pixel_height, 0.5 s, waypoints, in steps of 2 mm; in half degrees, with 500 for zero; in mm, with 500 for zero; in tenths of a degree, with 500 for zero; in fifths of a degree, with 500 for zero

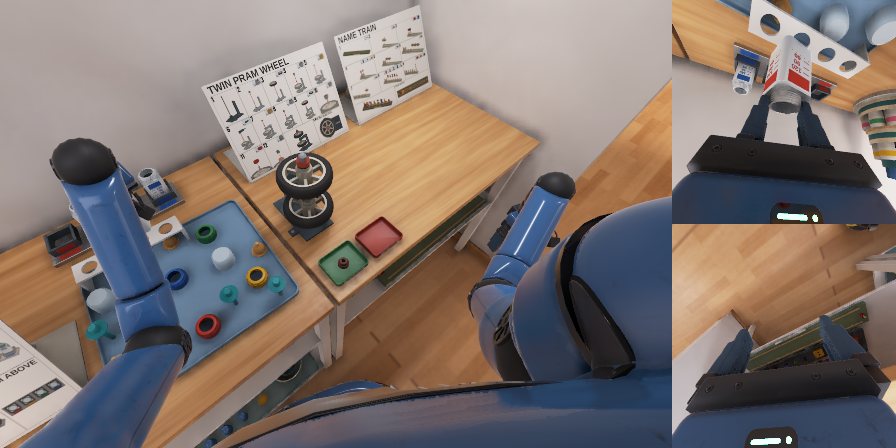R 494 737 458, 0 100 0, -94 0 -33, 94. L -479 505 417, -45 82 35, -61 1 -79, 41. Base. Head -19 55. Camera 1509, 0 82 57, 100 0 0

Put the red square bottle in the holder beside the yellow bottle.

R507240386 L027196502500475500491 B500500500
